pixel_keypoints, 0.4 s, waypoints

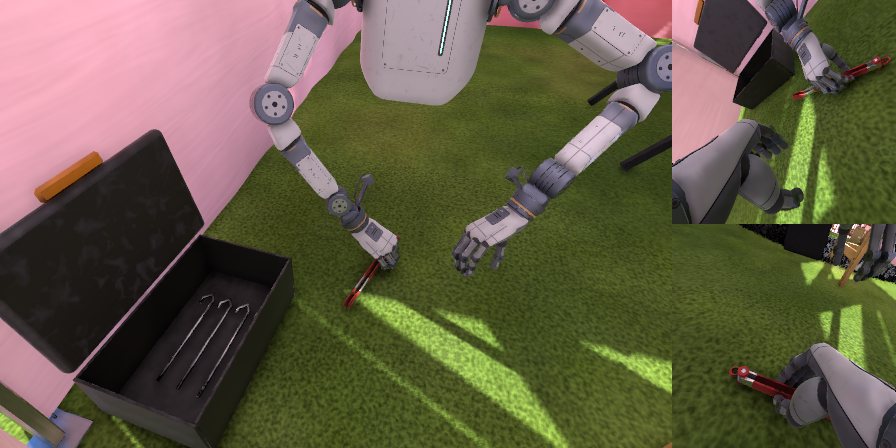R 129 77 1017, 16 51 84, 82 41 -40, 12, tips 13 34 122, 20 61 125, 4 61 125, -13 76 122, -27 71 109. L 303 86 810, 0 89 45, 100 -5 8, 57, tips 15 -10 124, 21 -83 125, 4 -83 126, -12 -83 122, -28 -85 109. Camera 760, 1 -74 -67

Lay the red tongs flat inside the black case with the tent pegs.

R544507502543537500551542504t503512497i500491497m501496498r500496500l500500500 L650483501655557500623560501t500500500i500500500m500500500r500500500l500500500
